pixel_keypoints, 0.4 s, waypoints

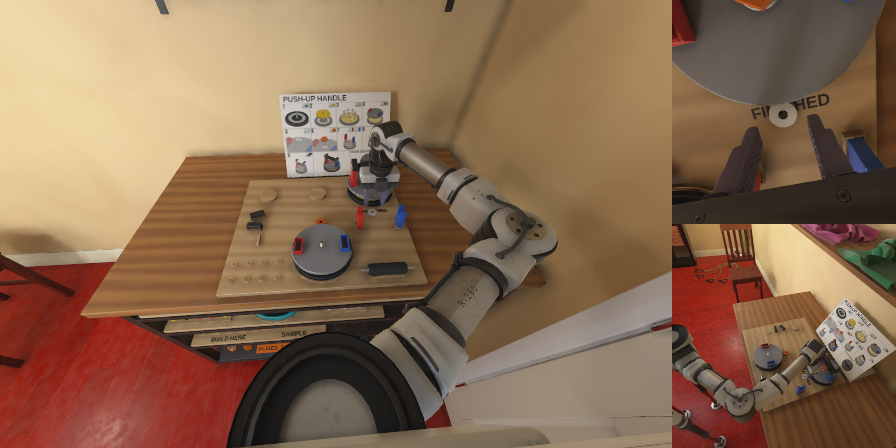R 127 -75 737, -1 67 75, 100 -5 6, 44. Base. Head -4 49. Camera 571, 0 -66 -75

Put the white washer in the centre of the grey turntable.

R542423510528468509546467509 B500500500
